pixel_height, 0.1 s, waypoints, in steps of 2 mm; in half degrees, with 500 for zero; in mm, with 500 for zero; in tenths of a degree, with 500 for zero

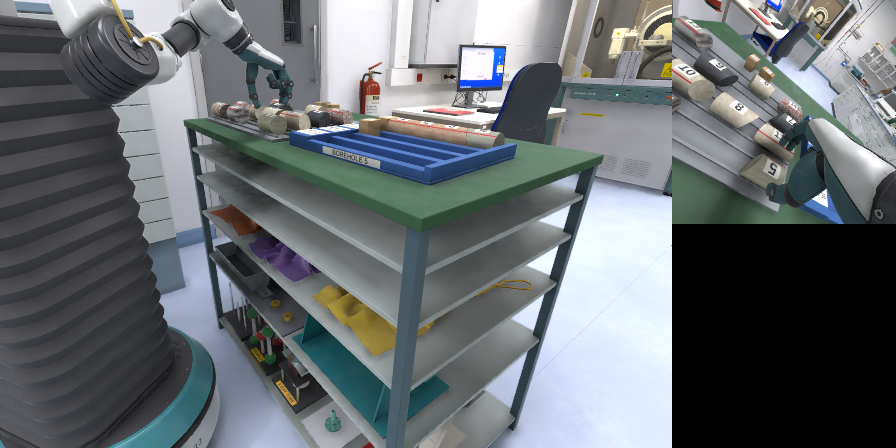R -163 89 948, 7 100 5, 79 -9 60, 58, tips 15 10 124, 23 83 125, 7 83 125, -10 40 66, -21 39 59. Base. Camera 1060, 0 41 91, 100 -1 0

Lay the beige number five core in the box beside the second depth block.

R270100485500500500501t500500500i500500500r500500500l500500499 B500500500
